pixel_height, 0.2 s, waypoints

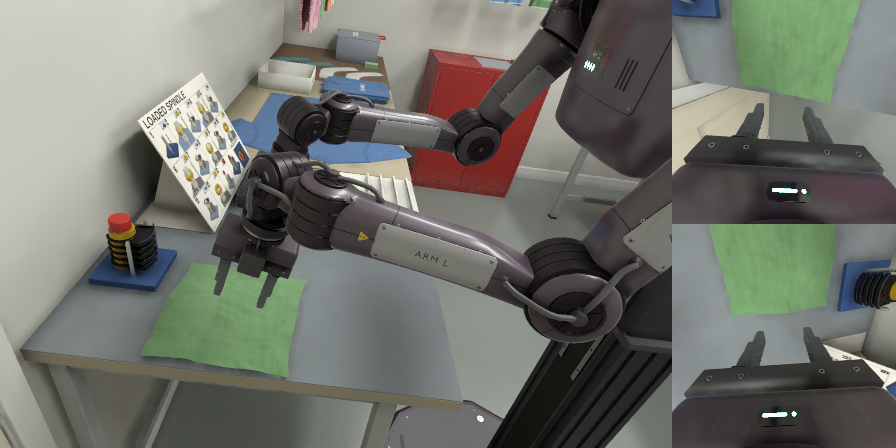R -80 450 690, -25 97 1, -97 -25 4, 55. L -90 450 471, -24 97 1, 97 24 -4, 56. Base. Camera 606, 7 55 84, 99 -12 0

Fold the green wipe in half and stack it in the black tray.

R266222140 L240299140 B500500500
